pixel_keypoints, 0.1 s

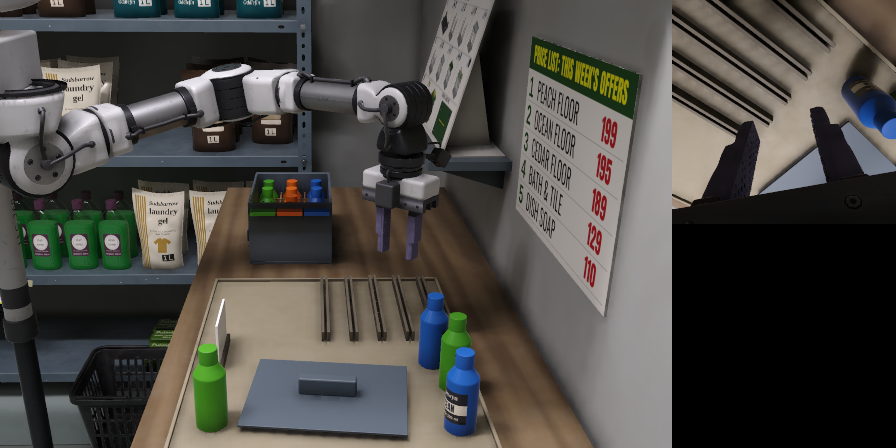R 96 37 1135, -1 94 34, 78 22 -58, 42. Base. Camera 587, 1 -94 -34

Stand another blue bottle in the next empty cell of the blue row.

R584438459563544462597559459 B500500500
